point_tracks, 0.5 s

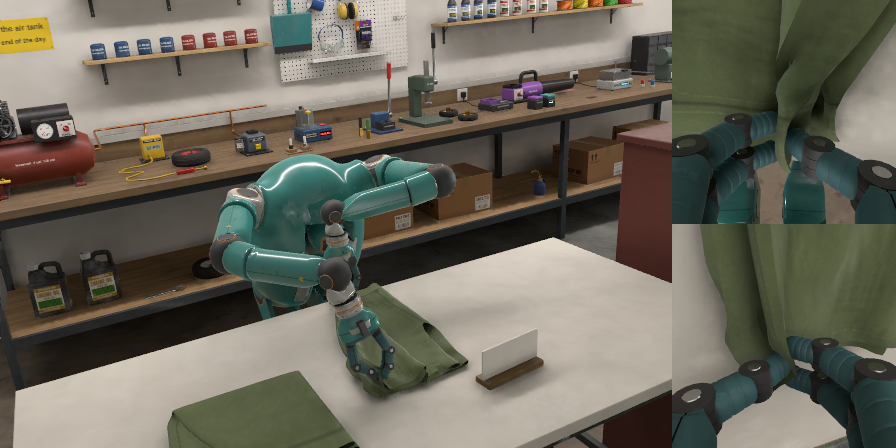R 92 316 1308, 41 90 16, 86 -44 25, 0, tips 0 -4 141, 12 7 145, -12 6 144. L 23 189 1712, 12 93 35, -89 26 -38, 0, tips 0 8 142, 12 -10 145, -12 -9 145. Base. Camera 781, -8 -94 -33
0: (355.5, 322.5, 1.289)
1: (374.4, 374.2, 1.306)
2: (382.4, 369.5, 1.311)
3: (0.000, -0.004, 0.141)
4: (0.012, 0.007, 0.145)
5: (-0.012, 0.006, 0.144)
10: (338.0, 251.5, 1.670)
11: (339.9, 292.1, 1.708)
12: (346.4, 289.9, 1.716)
13: (0.000, 0.008, 0.142)
14: (0.012, -0.010, 0.145)
15: (-0.012, -0.009, 0.145)
base: (0.000, 0.000, 0.000)

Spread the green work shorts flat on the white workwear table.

0: (349.1, 332.9, 1.285)
1: (369.3, 383.4, 1.305)
2: (377.3, 378.5, 1.310)
3: (0.000, 0.016, 0.129)
4: (0.012, -0.011, 0.135)
5: (-0.012, -0.011, 0.135)
10: (331.8, 257.1, 1.666)
11: (336.1, 297.0, 1.707)
12: (342.4, 294.5, 1.714)
13: (0.000, -0.014, 0.129)
14: (0.012, 0.010, 0.136)
15: (-0.012, 0.011, 0.135)
